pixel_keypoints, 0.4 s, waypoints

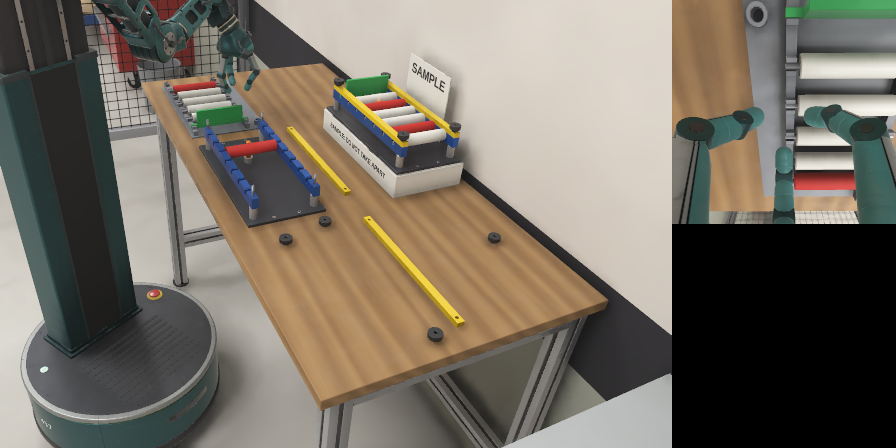R -283 -394 1714, -7 82 57, -100 -10 2, 45, tips 0 -31 153, 27 15 153, -26 15 152. Base. Camera 756, 7 -82 -57

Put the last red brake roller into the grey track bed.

R399229500t500500500i500500500m500500500 B396500497
